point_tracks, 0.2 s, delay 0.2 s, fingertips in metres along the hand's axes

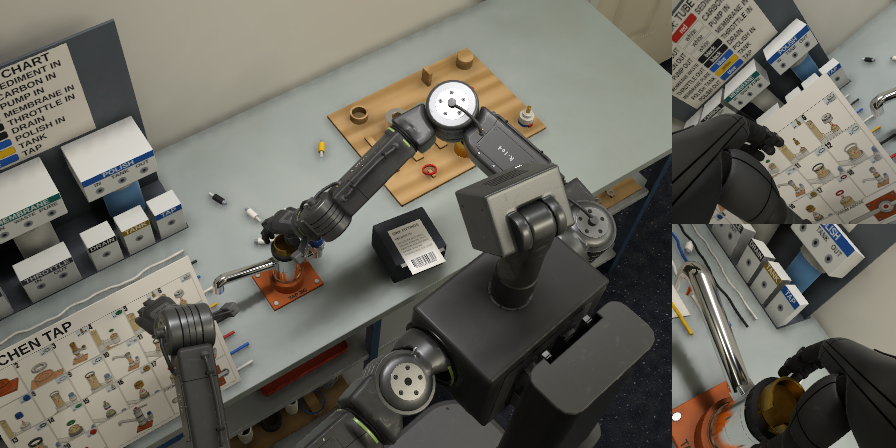R -103 45 1721, 0 55 83, -81 -49 32, 64, tips 13 0 104, 20 77 105, 5 77 105, -8 34 52, -18 34 47. L -267 178 1434, 0 55 83, 65 64 -42, 81, tips 13 10 103, 18 -89 104, 3 -90 105, -11 -90 102, -24 -88 86. Base. Camera 1597, 1 -55 -83
0: (280.3, 211.7, 1.621)
1: (300.1, 256.6, 1.708)
2: (266.7, 235.3, 1.735)
3 thumb: (0.013, 0.000, 0.104)
4 index: (0.020, 0.077, 0.105)
5 middle: (0.005, 0.077, 0.105)
6 ring: (-0.008, 0.034, 0.052)
7 little: (-0.018, 0.034, 0.047)
10: (161.6, 296.1, 1.334)
11: (191.2, 352.3, 1.413)
12: (156.5, 310.3, 1.455)
13 thumb: (0.013, 0.010, 0.103)
14 index: (0.018, -0.089, 0.104)
15 middle: (0.003, -0.090, 0.105)
16 ring: (-0.011, -0.090, 0.102)
17 little: (-0.024, -0.088, 0.086)
base: (0.000, 0.000, 0.000)

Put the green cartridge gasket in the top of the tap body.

0: (280.0, 206.4, 1.608)
1: (299.9, 251.8, 1.694)
2: (266.5, 230.6, 1.721)
3 thumb: (0.013, 0.001, 0.104)
6 ring: (-0.008, 0.034, 0.055)
7 little: (-0.018, 0.034, 0.049)
10: (161.6, 296.0, 1.334)
11: (191.2, 352.2, 1.413)
12: (156.5, 310.2, 1.455)
